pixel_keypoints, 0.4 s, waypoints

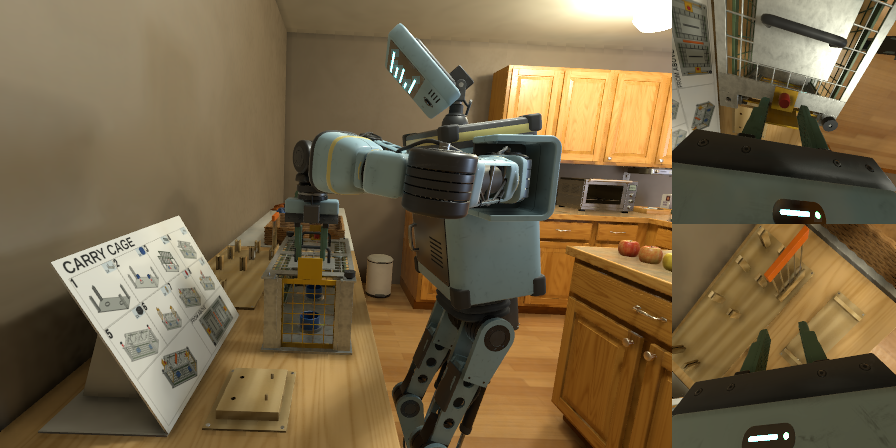R -135 -93 1371, -44 79 42, 57 -11 81, 40. L -55 67 788, -5 98 17, 100 4 3, 40. Base. Camera 1270, 5 -98 -17

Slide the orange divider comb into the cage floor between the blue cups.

R464426519449466530462465520 L479440474487526482459523465 B500500500
